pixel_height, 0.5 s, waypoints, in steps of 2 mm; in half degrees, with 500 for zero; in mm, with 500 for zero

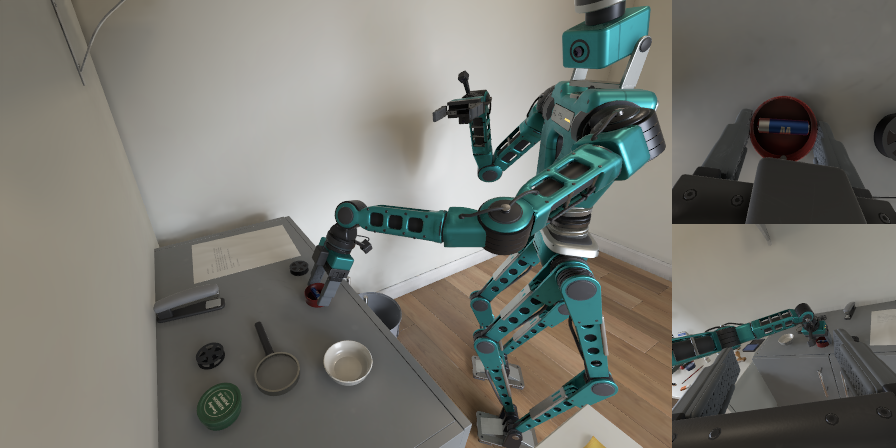R 332 170 940, -62 7 -78, -76 16 62, 94. L -56 505 584, -39 91 -15, -38 -1 93, 63. Camera 1327, -1 48 88, 100 3 0

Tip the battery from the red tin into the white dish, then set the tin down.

R453114579 L317278430506489499492
